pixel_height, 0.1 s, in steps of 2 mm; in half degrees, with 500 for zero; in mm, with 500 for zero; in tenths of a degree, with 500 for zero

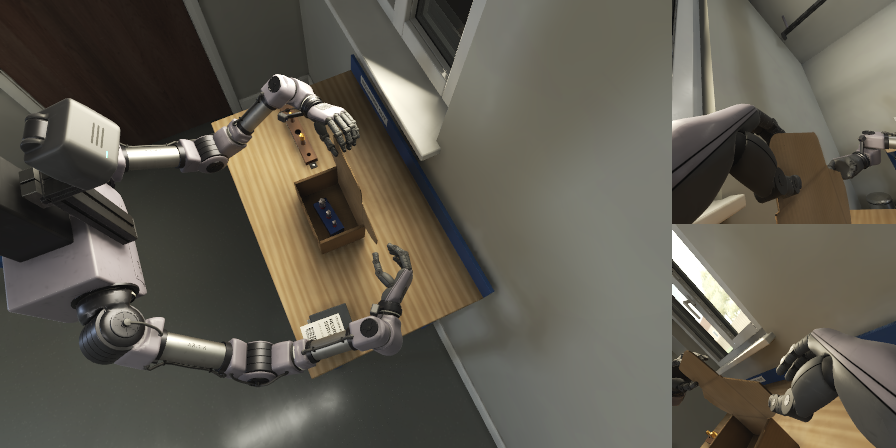R 93 1039 313, -42 20 89, 89 -12 45, 28, tips 15 25 125, 22 68 125, 5 68 125, -13 68 122, -33 69 109. L -21 939 573, 43 45 -78, -48 85 23, 40, tips 16 -19 124, 23 -74 125, 5 -74 125, -13 -75 122, -34 -75 110. Base. Camera 2026, -3 93 36, 100 3 0

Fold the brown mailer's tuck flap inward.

R383252494500500500501t500500500i500501500m500500500r500500500l500500500 L337149543510500476500t500500500i500500500m500500500r500500500l500500500
